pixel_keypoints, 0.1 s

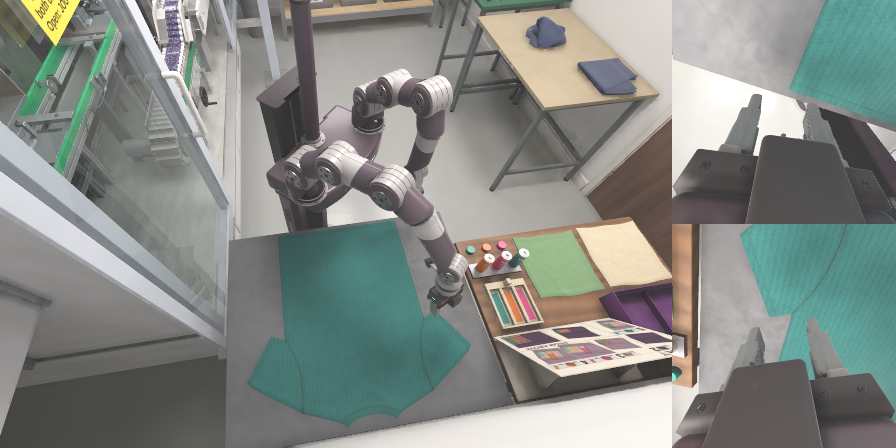R 330 257 1011, 12 64 76, -83 49 -28, 50. L 268 -60 1265, 1 52 85, -95 27 -15, 50. Base. Camera 1302, -1 -52 -85

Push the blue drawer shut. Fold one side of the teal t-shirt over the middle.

R611606527616625520601644521 L568455513555485512571479511 B500500500
